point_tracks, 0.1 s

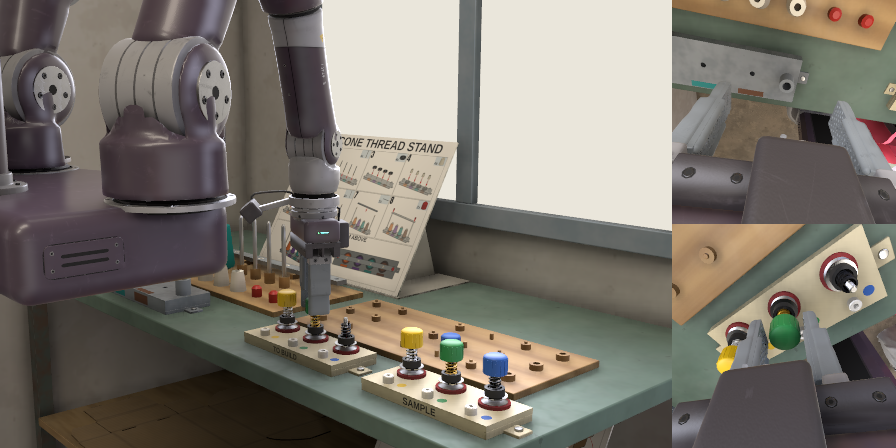R -30 110 1210, 0 99 17, 27 16 -95, 36. L -231 -52 1458, 0 99 17, 64 12 -75, 94. Base. Camera 385, -1 -99 -17
0: (313.4, 216.9, 1.190)
1: (309.2, 296.2, 1.236)
2: (318.8, 306.0, 1.184)
10: (196.6, 121.1, 1.438)
11: (217.1, 195.7, 1.415)
12: (181.7, 189.1, 1.501)
base: (0.000, 0.000, 0.000)

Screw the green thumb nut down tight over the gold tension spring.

0: (313.8, 216.7, 1.190)
1: (300.6, 297.5, 1.229)
2: (328.4, 304.4, 1.191)
10: (196.7, 121.1, 1.438)
11: (217.0, 195.7, 1.415)
12: (181.7, 189.0, 1.501)
